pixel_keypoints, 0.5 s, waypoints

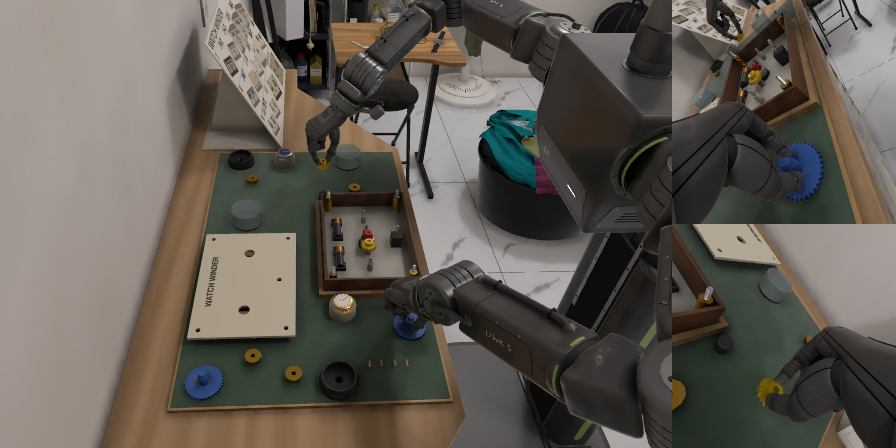R -29 -142 1145, -3 74 67, -91 26 -33, 3, tips 13 27 104, 13 50 105, 5 37 56, -8 33 50, -17 33 45. L 123 157 864, -3 75 66, 40 62 -68, 7, tips 13 -25 105, 13 -52 106, 6 -37 62, -8 -34 55, -18 -32 50. Base. Camera 1539, 3 -75 -67

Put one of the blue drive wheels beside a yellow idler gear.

R514360399514436406508440406t500507498i501493498m500500499r499500499l500500499 L583565500576647502570634497t501490497i501510497m500500497r500500498l501500498 B500500500
